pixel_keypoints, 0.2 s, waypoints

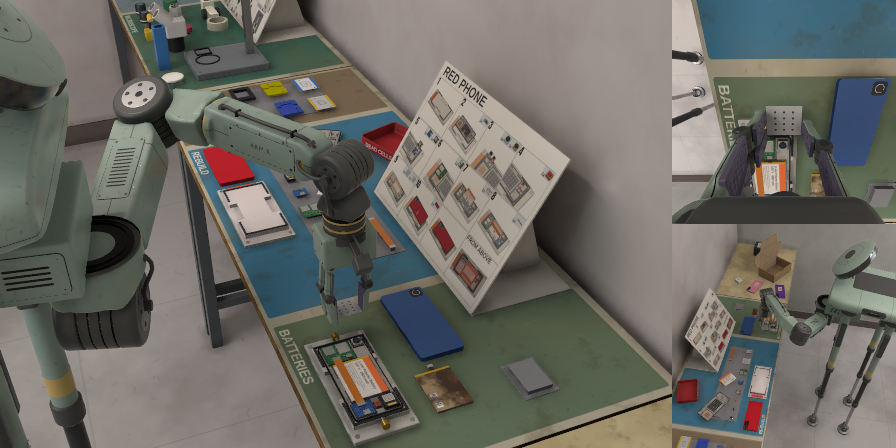R 17 125 1297, 3 83 56, 94 -22 27, 43. Base. Camera 889, -3 -83 -56

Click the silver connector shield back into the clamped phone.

R504555468490655471521643469
